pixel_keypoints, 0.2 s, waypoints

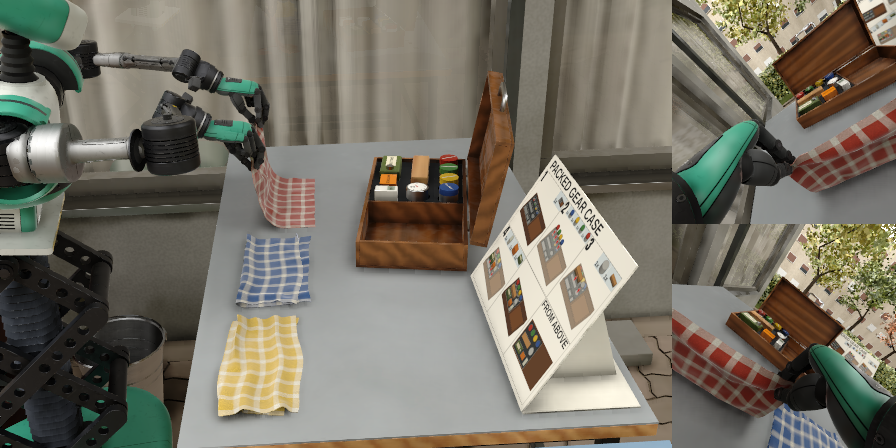R -186 -137 1852, 38 79 48, 92 -37 -13, 0, tips 14 39 125, 23 51 126, 7 52 126, -10 43 56, -22 42 51. L -191 -253 2055, 38 82 42, -92 37 12, 0, tips 13 -41 125, 24 -48 125, 6 -50 125, -10 -43 56, -22 -42 51. Base. Camera 1702, -3 -89 -46

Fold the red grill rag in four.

R386351505407420504415415504t503518494i498492497m499492496r500500500l501499501 L395294503413359504421354504t504483494i497507497m499507496r500500500l500500500 B500500500
